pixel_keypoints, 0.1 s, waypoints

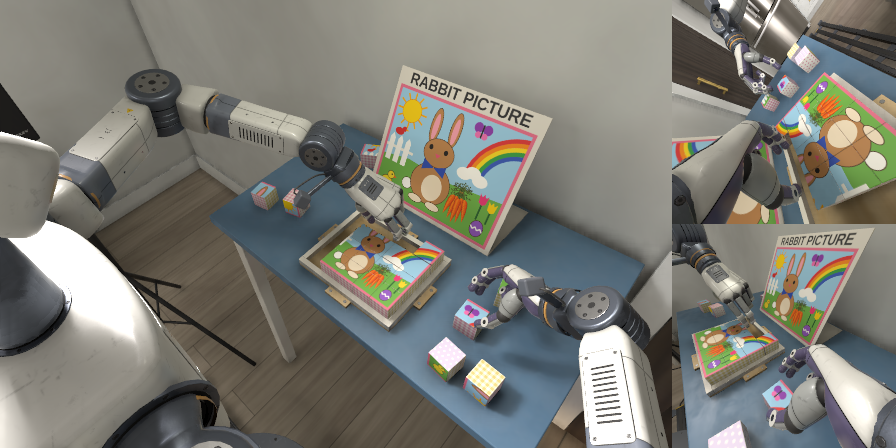R 250 141 735, -50 51 70, 16 -74 66, 54, tips 15 12 124, 24 81 125, 6 81 125, -10 41 66, -21 39 59. L 101 4 875, 27 46 84, -77 -42 48, 53, tips 15 -13 124, 23 -80 125, 6 -81 125, -10 -40 66, -21 -39 60. Base. Camera 1588, -10 -67 -73

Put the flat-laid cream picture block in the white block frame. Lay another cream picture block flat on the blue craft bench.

R668545511653643500626590504t500500500i500500500m500500500l499500500 L466462556479466555508486557t501500500i500500500m500500500r500500500l501500499 B500499500
